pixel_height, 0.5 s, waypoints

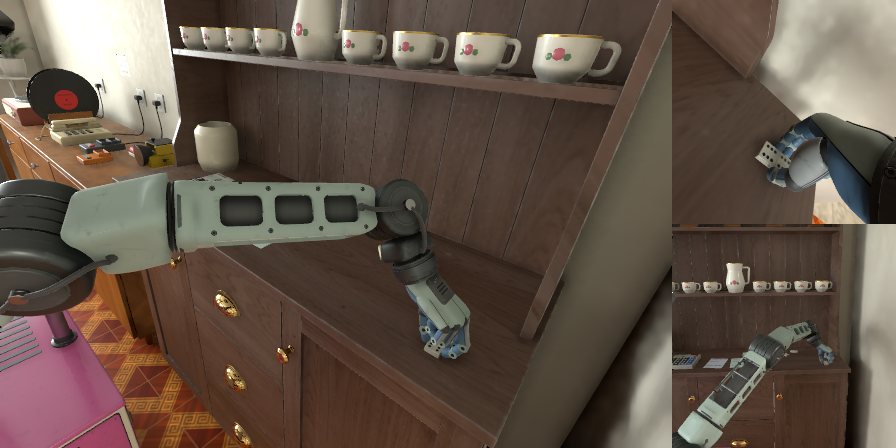R 178 389 379, 0 100 0, 76 0 -65, 19, tips 13 23 104, 19 55 105, 6 55 105, -9 35 47, -18 35 43. Camera 402, 3 46 89, 100 -6 0

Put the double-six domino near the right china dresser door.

R437341012500500500505t500497500i500503500m500503500r500500500l500500500
